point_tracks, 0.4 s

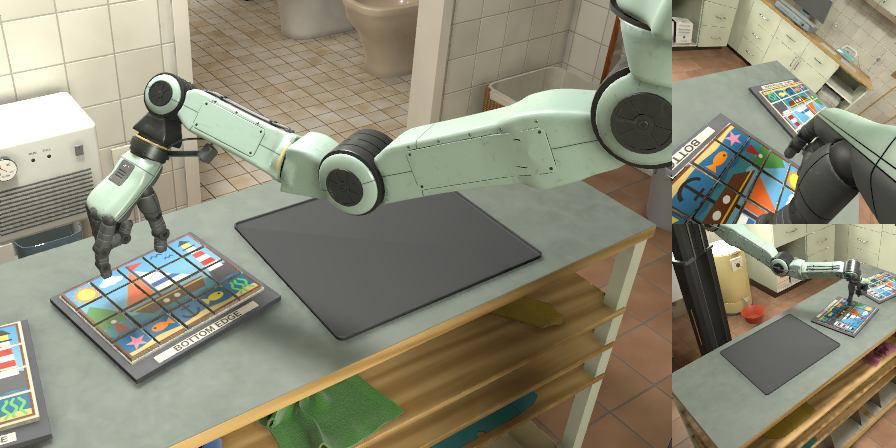R -328 52 1291, 0 84 54, -70 38 -60, 55, tips 20 5 149, 20 106 150, 8 53 89, -14 48 79. Base. Camera 891, 4 -82 -57
0: (120.9, 190.7, 1.226)
1: (151.3, 245.6, 1.313)
2: (111.3, 264.6, 1.268)
3: (0.020, 0.005, 0.149)
4: (0.020, 0.106, 0.150)
5: (0.008, 0.053, 0.089)
6: (-0.014, 0.048, 0.079)
base: (0.000, 0.000, 0.000)

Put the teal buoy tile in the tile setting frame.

0: (132.7, 158.1, 1.251)
1: (163.3, 213.5, 1.340)
2: (121.8, 232.4, 1.292)
3: (0.020, 0.002, 0.149)
4: (0.019, 0.110, 0.149)
6: (-0.014, 0.048, 0.080)
